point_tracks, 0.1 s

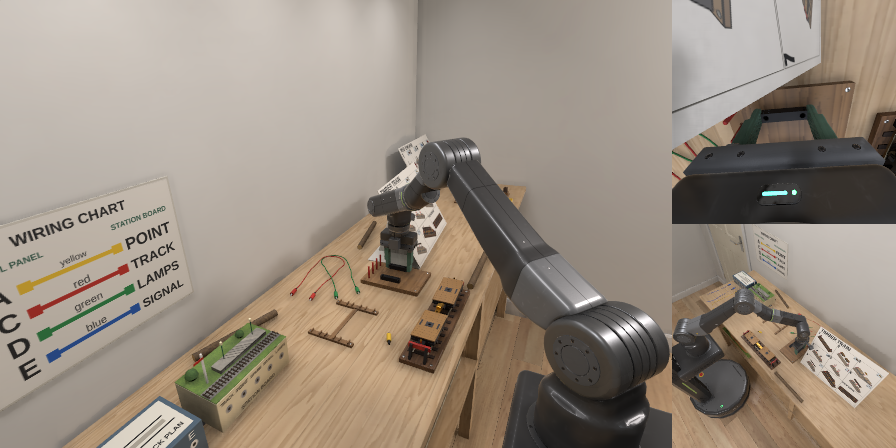R 207 137 1271, 6 92 38, 86 15 -49, 63. Base. Camera 651, -6 -92 -38
0: (397.8, 231.3, 1.226)
1: (386.0, 262.0, 1.292)
2: (409.6, 267.1, 1.251)
base: (0.000, 0.000, 0.000)

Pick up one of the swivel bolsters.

0: (401.5, 225.9, 1.202)
1: (390.7, 257.8, 1.265)
2: (412.0, 262.1, 1.230)
base: (0.000, 0.000, -0.001)
